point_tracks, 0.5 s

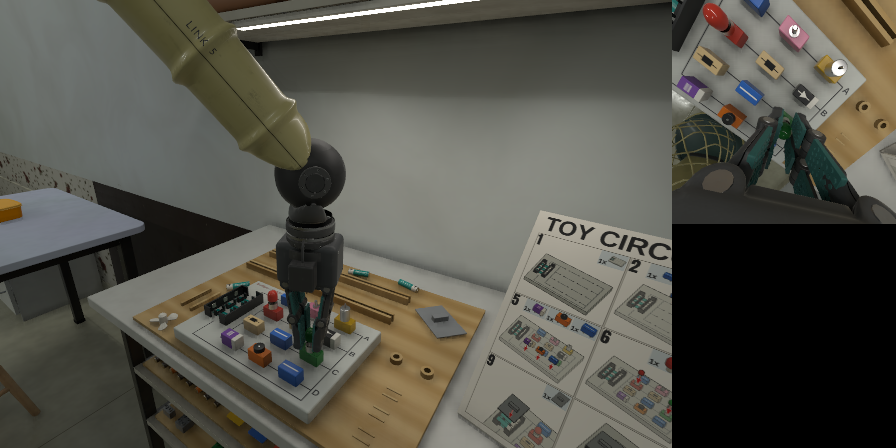R -36 155 510, -2 93 36, 98 9 -17, 14. Camera 1213, 1 -94 -35
0: (309.8, 255.0, 0.467)
1: (299.0, 327.1, 0.513)
2: (321.6, 330.4, 0.507)

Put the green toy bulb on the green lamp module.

0: (308.2, 255.2, 0.469)
1: (303.8, 323.5, 0.524)
2: (315.5, 334.8, 0.500)
